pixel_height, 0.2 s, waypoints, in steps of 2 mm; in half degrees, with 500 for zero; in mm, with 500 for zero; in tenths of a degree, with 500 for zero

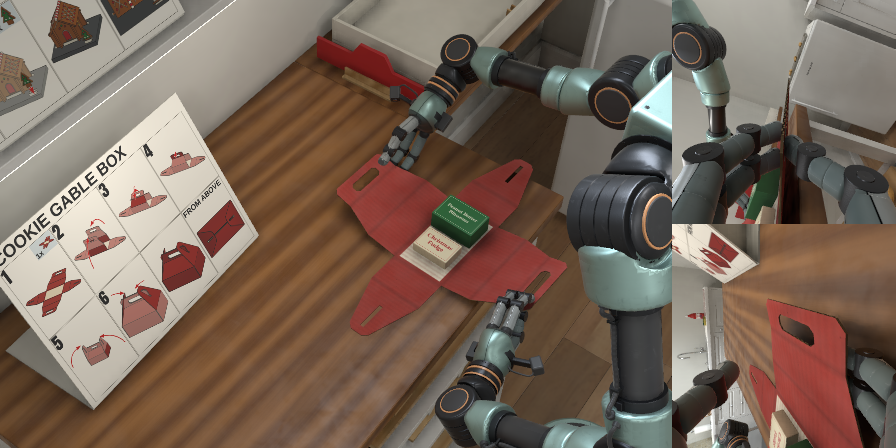R 94 1337 1273, -58 47 -67, 20 87 44, 70, tips 0 -44 146, 12 42 146, -12 44 147. L 300 1361 986, 47 -1 88, 24 96 -12, 0, tips 0 6 145, 12 -7 146, -12 -7 146. Base. Camera 2280, 0 76 65, 100 0 0

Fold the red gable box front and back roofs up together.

R391161477502497506499t500500500i500500500m500499500 L520292469492498485500t500481489i500516492m500514493 B500500500
